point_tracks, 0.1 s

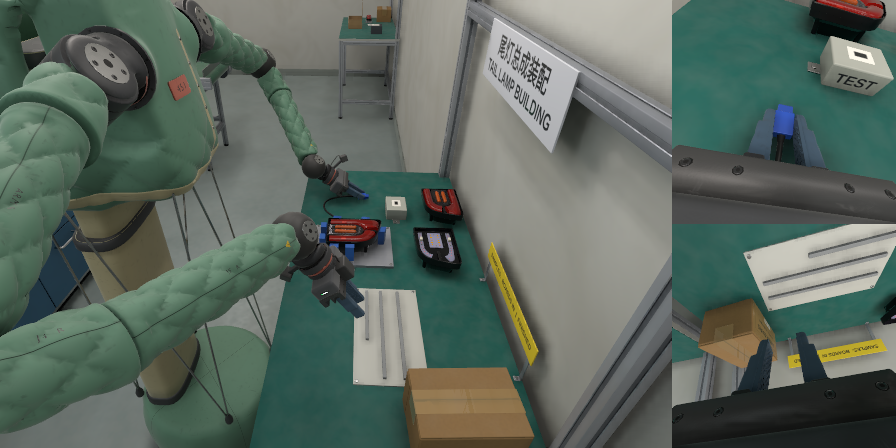R 44 163 818, 57 68 46, 4 -59 81, 30. L 95 -112 1525, 84 46 28, -5 58 -81, 22. Base. Camera 1616, 0 -81 -58
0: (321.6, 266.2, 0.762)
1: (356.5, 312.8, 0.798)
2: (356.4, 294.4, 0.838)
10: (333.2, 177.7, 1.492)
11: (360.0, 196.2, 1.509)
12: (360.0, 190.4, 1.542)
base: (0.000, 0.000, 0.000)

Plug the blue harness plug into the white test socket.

0: (321.5, 266.2, 0.762)
1: (356.5, 312.8, 0.798)
2: (356.4, 294.4, 0.838)
10: (333.2, 176.4, 1.489)
11: (360.1, 193.5, 1.514)
12: (360.1, 190.7, 1.530)
